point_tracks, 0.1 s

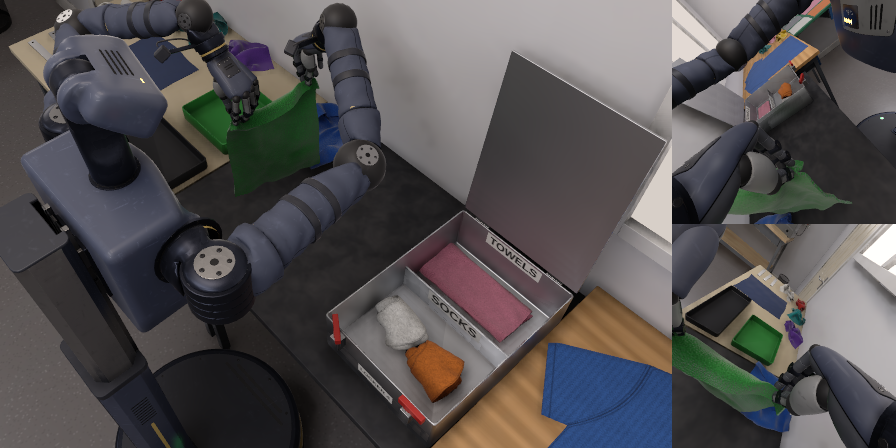R -68 -332 1432, 1 61 79, -60 -63 50, 0, tips 16 38 126, 20 54 126, 4 52 126, -12 47 122, -28 49 109. L -213 -228 1355, 2 61 79, -71 -55 44, 0, tips 13 -38 125, 21 -50 126, 5 -50 126, -12 -47 122, -27 -49 109. Base. Camera 2062, -1 -61 -79
0: (302.3, 31.5, 1.337)
1: (307.6, 78.9, 1.427)
2: (302.5, 74.4, 1.437)
3: (0.016, 0.038, 0.126)
4: (0.020, 0.054, 0.126)
5: (0.004, 0.052, 0.126)
6: (-0.012, 0.047, 0.122)
7: (-0.028, 0.049, 0.109)
10: (227.1, 72.0, 1.260)
11: (232.5, 114.7, 1.359)
12: (238.5, 119.1, 1.350)
13: (0.013, -0.038, 0.125)
14: (0.021, -0.050, 0.126)
15: (0.005, -0.050, 0.126)
16: (-0.012, -0.047, 0.122)
17: (-0.027, -0.049, 0.109)
base: (0.000, 0.000, 0.000)

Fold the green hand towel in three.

0: (303.4, 32.1, 1.337)
1: (308.5, 79.3, 1.427)
2: (303.5, 74.7, 1.437)
3: (0.020, 0.074, 0.108)
4: (0.019, 0.034, 0.117)
5: (0.005, 0.042, 0.121)
10: (228.2, 71.9, 1.260)
11: (233.4, 114.6, 1.359)
12: (239.5, 119.0, 1.350)
13: (0.018, -0.070, 0.109)
14: (0.019, -0.032, 0.116)
15: (0.005, -0.041, 0.120)
